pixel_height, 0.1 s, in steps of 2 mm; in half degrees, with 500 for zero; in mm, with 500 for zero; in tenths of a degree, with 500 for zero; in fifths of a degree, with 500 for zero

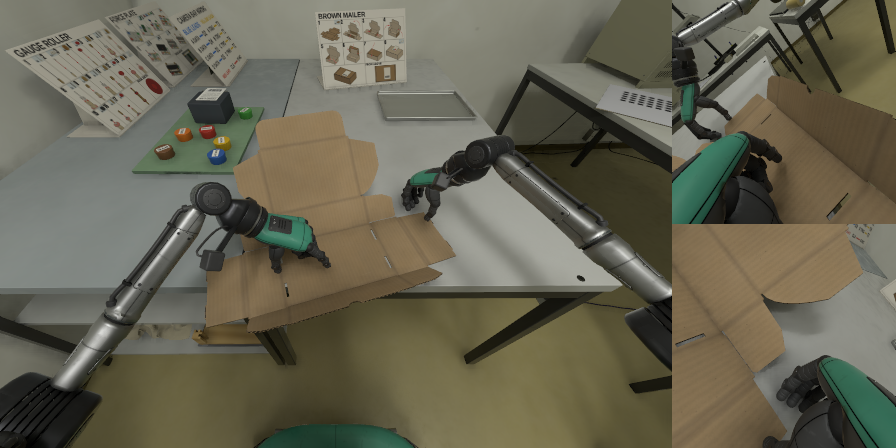R 209 449 439, 7 99 -9, -60 11 79, 40, tips 15 19 124, 21 73 125, 4 74 125, -13 75 122, -27 77 109. L -70 445 274, 11 99 0, -99 11 -5, 62, tips 15 5 125, 15 -99 125, 6 -43 75, -10 -40 66, -21 -39 60. Base. Head 0 34. Camera 1187, 0 75 66, 100 0 0

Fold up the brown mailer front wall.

R417211368500500500501t500500500i500501500r500500500l500500500 L301265370500500500501t500500500i500500500m500500500r500500500l500500500
